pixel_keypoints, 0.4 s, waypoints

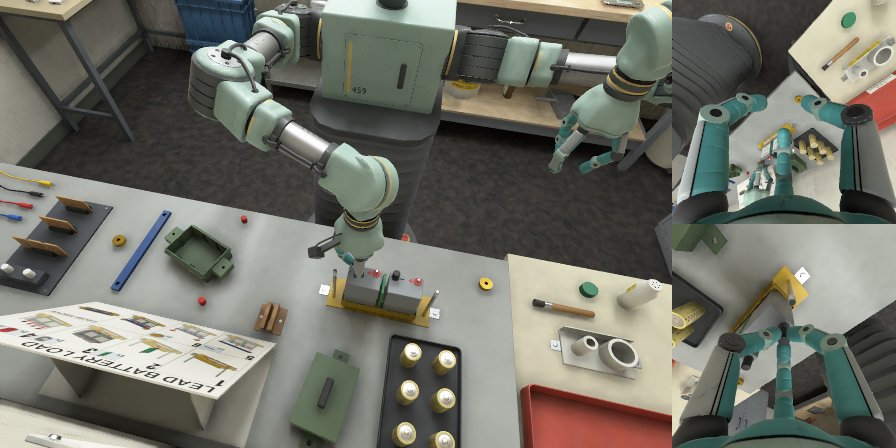R 39 76 726, -2 58 82, -4 -82 57, 10, tips 0 -12 146, 11 6 146, -12 7 146. L 437 -120 678, -3 57 82, 88 40 -25, 46, tips 0 31 146, 26 -15 146, -27 -16 146. Base. Camera 776, 2 -57 -82

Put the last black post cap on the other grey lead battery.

R523510512519565515518552507t500507496i490495495m511493494 L771324500747412501714395499t500500500i500500500m500500500 B500500500
